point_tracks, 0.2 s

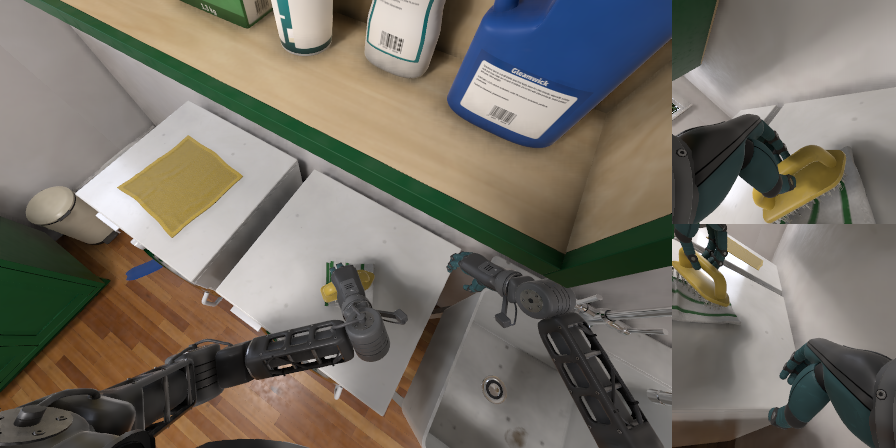R 345 150 720, 0 40 91, -51 -78 35, 45, tips 15 17 124, 21 77 126, 4 77 125, -12 76 122. L 33 158 700, -5 26 96, 32 92 -23, 21, tips 15 -29 125, 21 -65 125, 4 -65 125, -13 -64 121. Base. Head 14 66. Camera 819, 0 -40 -91
0: (480.6, 265.9, 0.610)
1: (466.5, 286.7, 0.708)
2: (450.8, 266.9, 0.731)
3: (0.015, 0.017, 0.124)
4: (0.021, 0.077, 0.126)
5: (0.004, 0.077, 0.125)
6: (-0.012, 0.076, 0.122)
10: (351.8, 278.8, 0.585)
11: (349.5, 288.5, 0.696)
12: (344.5, 273.8, 0.705)
13: (0.015, -0.029, 0.125)
14: (0.021, -0.065, 0.125)
15: (0.004, -0.065, 0.125)
16: (-0.013, -0.064, 0.121)
base: (0.000, 0.000, 0.000)
head: (0.242, 1.154)

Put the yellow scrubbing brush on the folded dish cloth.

0: (480.4, 265.7, 0.610)
1: (466.3, 286.5, 0.708)
2: (450.6, 266.8, 0.731)
6: (-0.012, 0.077, 0.122)
10: (353.1, 280.9, 0.589)
11: (349.8, 287.5, 0.701)
12: (346.7, 278.3, 0.707)
13: (0.015, -0.051, 0.117)
14: (0.021, -0.053, 0.122)
15: (0.005, -0.061, 0.123)
16: (-0.012, -0.059, 0.120)
